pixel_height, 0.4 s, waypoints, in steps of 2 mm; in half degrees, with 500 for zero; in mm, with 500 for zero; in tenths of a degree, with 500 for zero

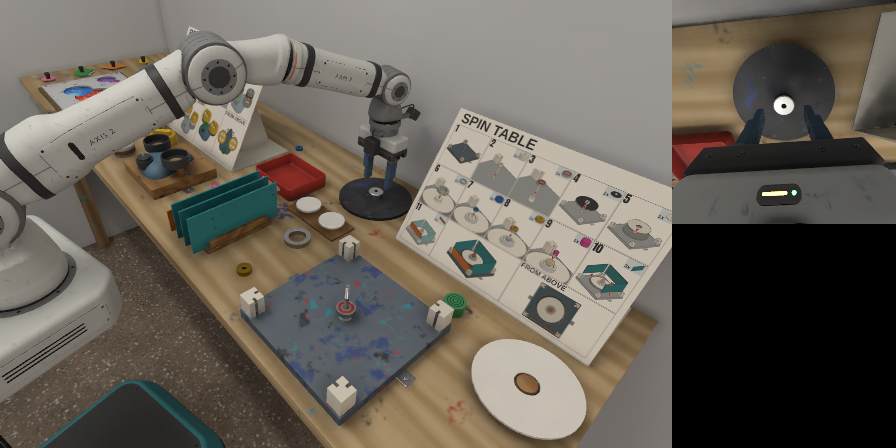R 120 531 877, -1 100 0, 67 0 -75, 56. Base. Camera 1443, 2 61 79, 100 -4 0

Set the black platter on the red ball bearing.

R376189438501500500494 B500500500
